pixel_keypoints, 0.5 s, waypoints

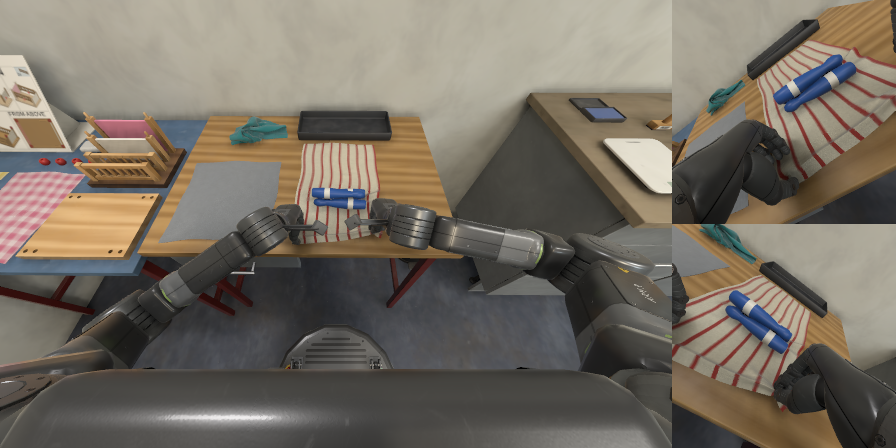R 103 9 616, -9 50 86, 0 -87 50, 0, tips 15 39 125, 21 49 125, 4 48 125, -12 46 121, -27 49 109. L -105 24 631, 7 51 85, 0 86 -52, 35, tips 15 -20 124, 21 -70 125, 4 -69 125, -13 -68 122, -28 -70 109. Base. Head 0 54. Camera 1358, 0 -54 -84

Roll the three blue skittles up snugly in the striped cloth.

R548466500t502517494i500492497m500495498r500500500l500501500 L451472510461517516463500502t500492500i500510500m500510500r500512500l500510500 B500500500
